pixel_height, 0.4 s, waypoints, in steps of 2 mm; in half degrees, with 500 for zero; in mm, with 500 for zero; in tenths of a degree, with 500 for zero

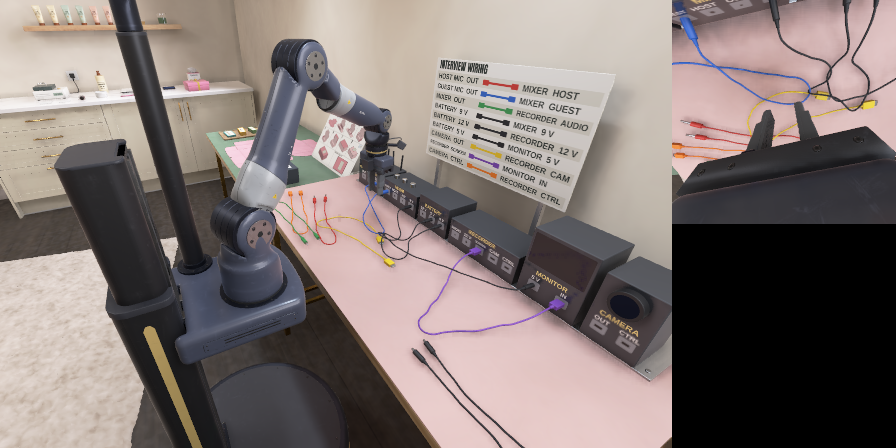R 125 463 1014, 3 100 3, 56 0 -83, 32. Base. Camera 1429, -1 51 86, 100 1 0

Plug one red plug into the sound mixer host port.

R376195474504549491503
